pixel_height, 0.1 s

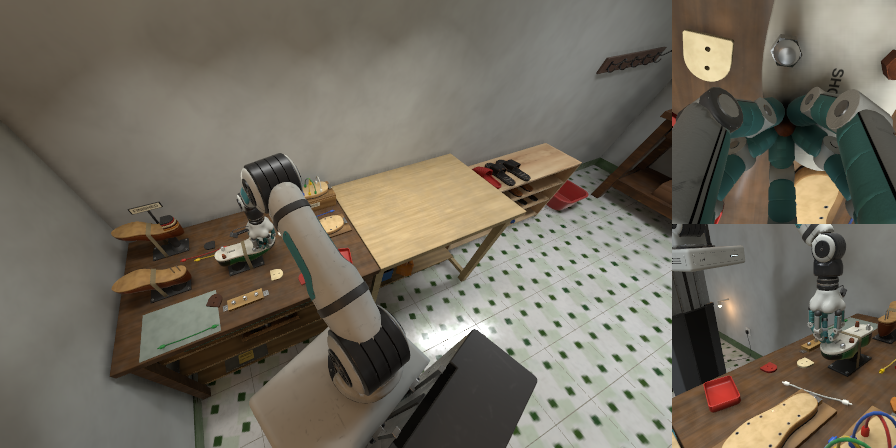R -299 849 643, 0 100 0, 39 0 92, 10, tips 0 -13 146, 15 -3 146, 8 11 146, -8 8 146, -12 -3 145. Base. Camera 978, 0 75 66, 100 0 0

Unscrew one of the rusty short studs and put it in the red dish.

R264244125499447500490t500509495i484498492m493488492r512494493l510504494 B500500500
